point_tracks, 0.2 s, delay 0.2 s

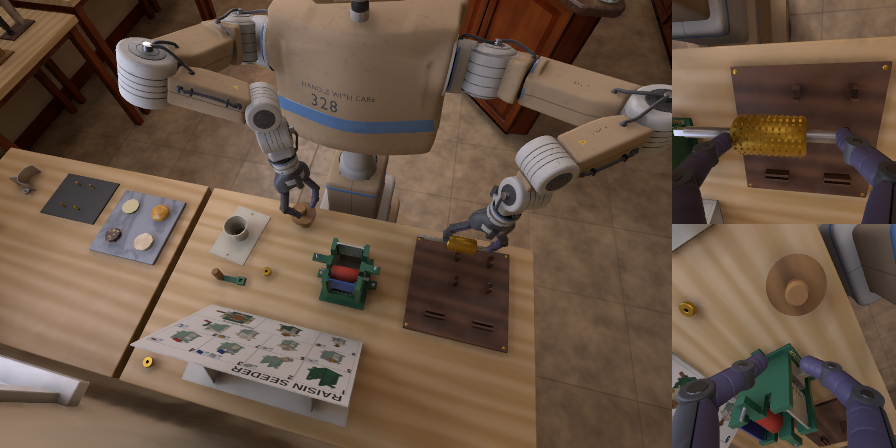R -81 -40 901, 21 63 75, 76 -58 28, 28, tips 0 -23 146, 0 22 146. L 325 47 841, -9 44 89, 97 25 -3, 91, tips 0 54 146, 0 -54 147. Base. Camera 913, -4 -47 -88
0: (290.0, 174.2, 0.811)
1: (296.6, 213.0, 0.894)
2: (311.2, 202.5, 0.908)
3: (0.000, -0.023, 0.146)
4: (0.000, 0.022, 0.146)
10: (492.3, 220.0, 0.734)
11: (490.1, 248.0, 0.840)
12: (445.8, 236.4, 0.843)
13: (0.000, 0.054, 0.146)
14: (0.000, -0.054, 0.147)
base: (0.000, 0.000, 0.000)

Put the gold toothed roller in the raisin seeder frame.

0: (290.1, 174.1, 0.811)
1: (296.6, 213.0, 0.894)
2: (311.2, 202.5, 0.908)
10: (448.8, 218.5, 0.713)
11: (448.7, 246.4, 0.819)
12: (409.6, 236.0, 0.822)
13: (0.000, 0.030, 0.145)
14: (0.000, -0.018, 0.143)
